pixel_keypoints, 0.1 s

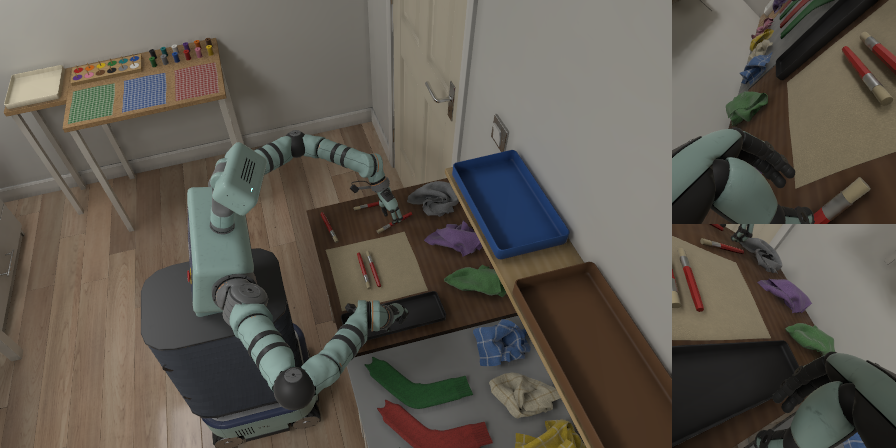R 164 286 1585, 9 64 76, 75 -54 37, 28, tips 12 19 105, 18 60 106, 4 60 105. L 185 -22 1883, 13 61 79, -63 -56 53, 30, tips 13 -18 104, 18 -60 105, 4 -61 106. Base. Camera 2262, -9 -64 -76

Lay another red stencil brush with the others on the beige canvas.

R555614500t500500500i500500500m500500500 L554452508550479509561494505t500500500i500499500m500500500 B500500500
